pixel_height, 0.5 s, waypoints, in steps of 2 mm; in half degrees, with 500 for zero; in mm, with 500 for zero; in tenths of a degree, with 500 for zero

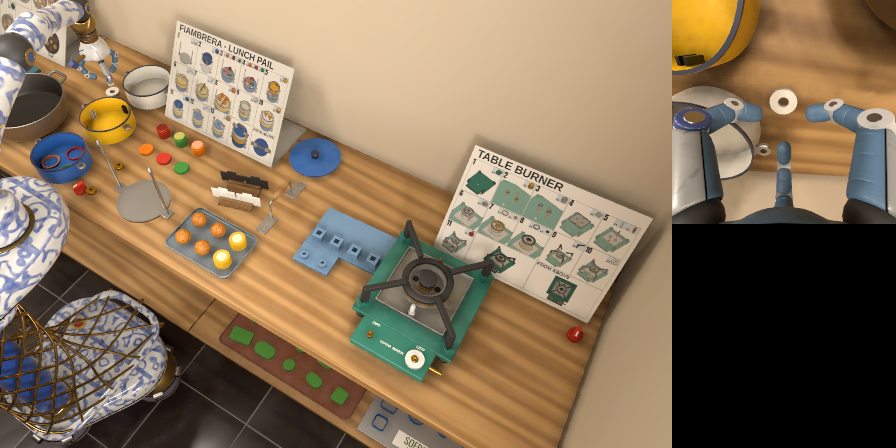R -739 1154 1404, 0 100 0, -57 0 82, 52, tips 0 -34 134, 29 17 135, -29 17 134. Base. Camera 2079, 1 81 58, 100 -1 0

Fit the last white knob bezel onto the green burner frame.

R112093429501490500501t500500500i500500500m500500500 B500500500
